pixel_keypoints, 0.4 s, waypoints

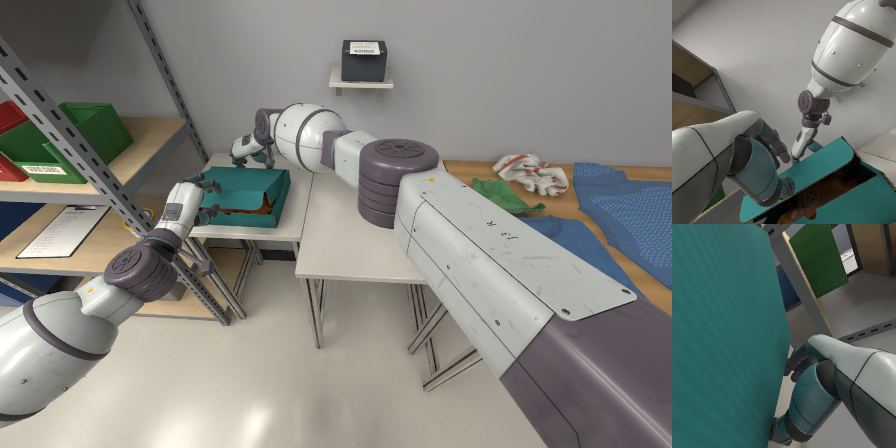R -289 -210 895, -1 26 96, -99 -13 3, 76, tips 21 10 153, 30 106 155, 6 106 155. L -319 -65 649, 3 -20 98, -3 98 20, 25, tips 21 -35 153, 30 -81 155, 6 -81 154. Base. Head 0 48. Camera 584, 0 -67 -74

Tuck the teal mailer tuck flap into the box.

R408385502433415501406410502t501500500i501500500m500500500 L349468500378476502377443498t500507500i500493500m500493500
